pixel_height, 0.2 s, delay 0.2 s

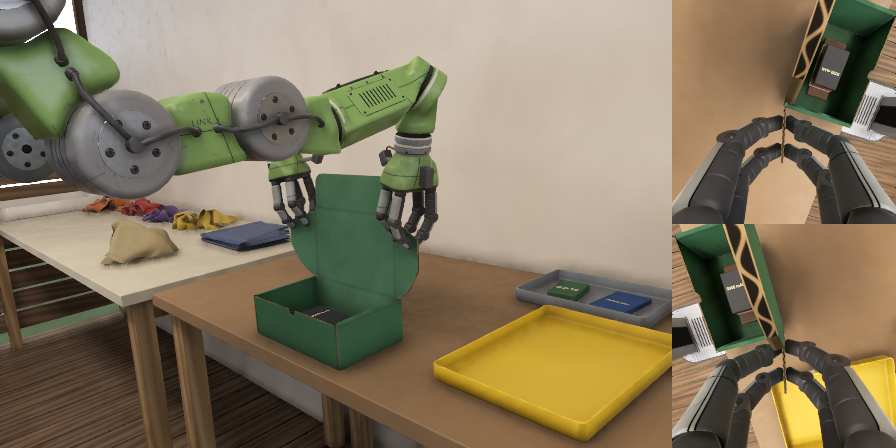R 105 208 885, -10 98 16, 89 1 46, 0, tips 18 -6 146, 18 6 146, -18 6 146, -18 -6 146. L -89 207 1099, 16 98 -11, -53 -1 -85, 0, tips 18 6 146, 18 -6 145, -18 -7 146, -18 5 146. Base. Camera 406, -1 20 98, 100 7 0

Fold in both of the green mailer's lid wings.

R394237199500558500500t500527482i500463473m500461471r500538472 L296221199500443500500t500471481i500536474m500541471r500464473 B500500500
